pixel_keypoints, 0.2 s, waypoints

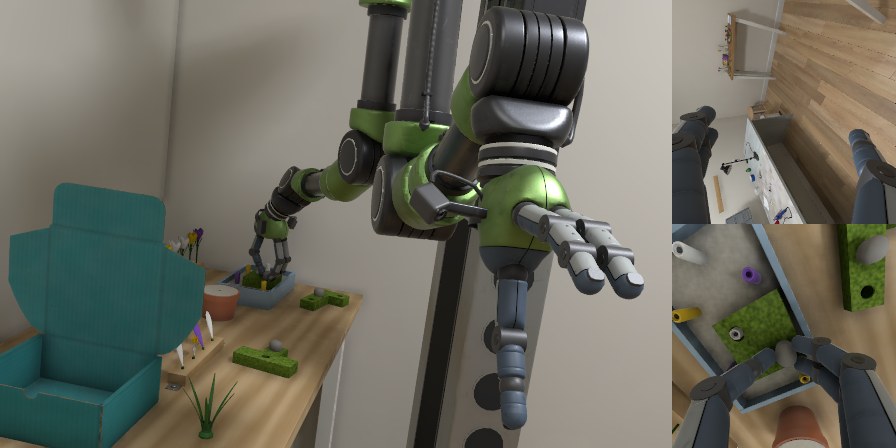R -167 116 1719, -10 97 22, 83 20 -52, 16, tips 0 -16 146, 12 16 146, -12 17 146. L 138 79 449, 0 71 -70, -17 69 70, 126, tips 0 75 145, 12 -74 147, -12 -74 147. Base. Camera 534, 12 -97 -19

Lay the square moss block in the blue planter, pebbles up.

R435500500428570498435573503t500503499i500498499m500498499 L680485500
